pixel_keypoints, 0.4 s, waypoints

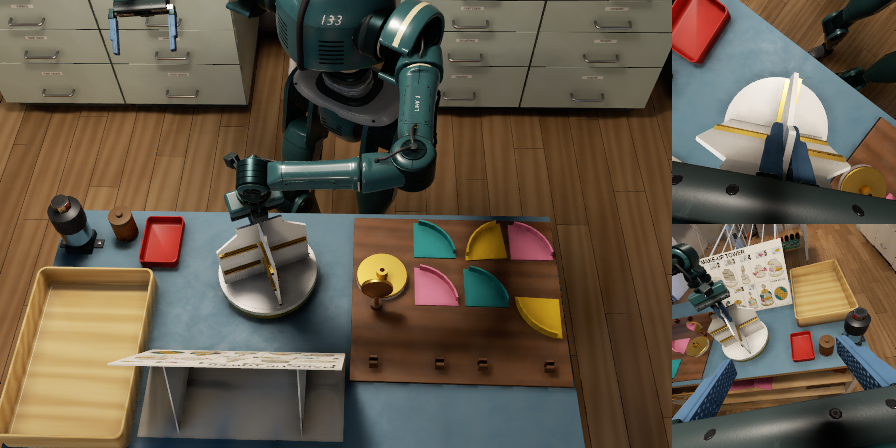R -407 -376 1630, 7 100 -1, -100 7 1, 110. L -171 -15 1630, -7 35 93, 94 -30 19, 5. Base. Camera 1527, -2 -57 -82

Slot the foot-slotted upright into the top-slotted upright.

R306153500 L419464511424493510416497510
